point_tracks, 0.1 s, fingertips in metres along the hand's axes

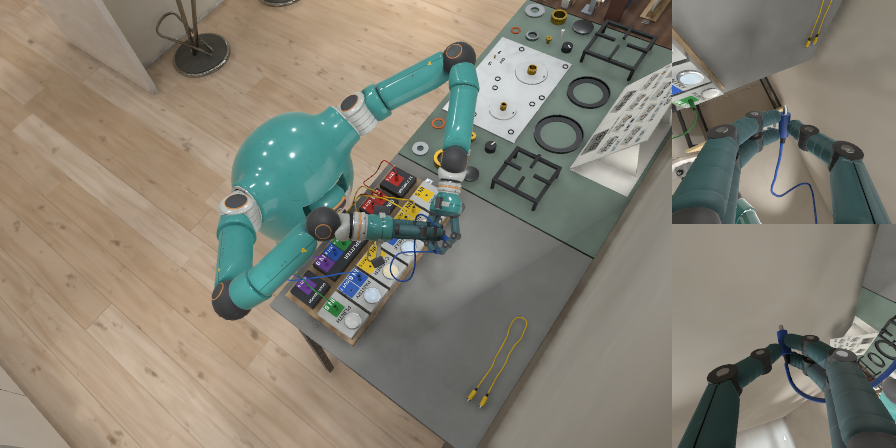R 207 17 1054, 100 7 5, -4 -3 100, 3, tips 0 -11 145, 12 9 146, -12 10 146. L 272 64 1339, -16 99 2, 67 13 -73, 6, tips 0 12 144, 12 -11 145, -12 -12 145. Base. Camera 1475, -13 -47 -87
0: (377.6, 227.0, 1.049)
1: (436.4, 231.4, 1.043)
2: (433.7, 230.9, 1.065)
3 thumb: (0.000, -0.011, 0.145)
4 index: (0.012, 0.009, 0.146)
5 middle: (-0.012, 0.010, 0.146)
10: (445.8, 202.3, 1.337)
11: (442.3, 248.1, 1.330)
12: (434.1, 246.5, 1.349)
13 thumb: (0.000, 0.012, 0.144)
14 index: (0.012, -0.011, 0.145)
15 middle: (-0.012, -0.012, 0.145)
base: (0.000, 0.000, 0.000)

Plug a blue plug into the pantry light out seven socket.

0: (373.5, 218.9, 1.017)
1: (434.3, 222.9, 1.006)
2: (432.4, 223.5, 1.026)
3 thumb: (0.000, 0.005, 0.137)
4 index: (0.012, -0.002, 0.141)
5 middle: (-0.012, -0.002, 0.141)
10: (437.4, 214.6, 1.361)
11: (433.0, 259.3, 1.364)
12: (426.1, 257.7, 1.375)
13 thumb: (0.000, -0.001, 0.138)
14 index: (0.012, -0.001, 0.141)
15 middle: (-0.012, -0.001, 0.141)
